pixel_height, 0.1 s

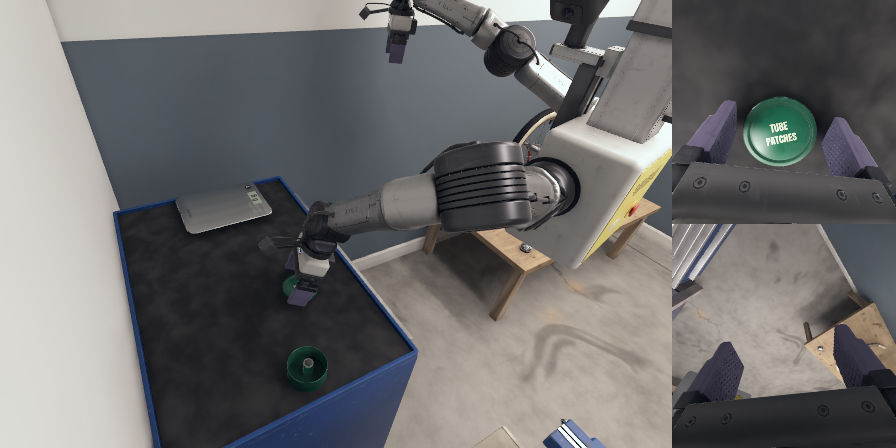R 191 289 1171, -1 100 0, 3 0 100, 94. L -40 608 553, -36 93 -6, -15 0 99, 89. Base. Camera 631, 5 62 78, 100 -7 0

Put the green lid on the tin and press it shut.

L295282019 B500500500
